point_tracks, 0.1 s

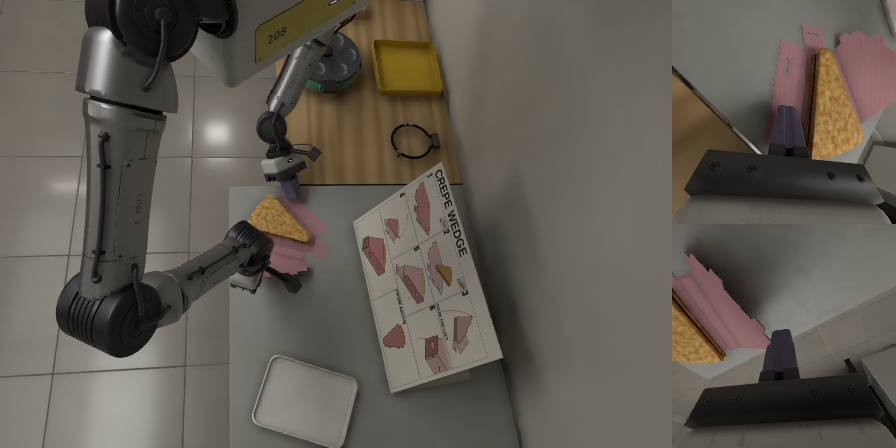R -180 119 1152, -9 46 88, -29 84 -46, 0. L -107 -75 1331, 26 91 33, -65 42 -63, 0. Base. Camera 1190, 14 -43 -89
0: (248.6, 256.0, 1.046)
1: (253.0, 274.3, 1.157)
2: (249.6, 282.5, 1.147)
10: (277.5, 146.9, 1.291)
11: (289.0, 194.4, 1.325)
12: (294.6, 191.3, 1.337)
base: (0.000, 0.000, 0.000)

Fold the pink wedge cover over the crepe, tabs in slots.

0: (252.6, 238.0, 1.035)
1: (256.9, 257.7, 1.147)
2: (253.5, 266.0, 1.137)
10: (277.6, 147.6, 1.294)
11: (289.0, 195.0, 1.327)
12: (294.6, 191.9, 1.340)
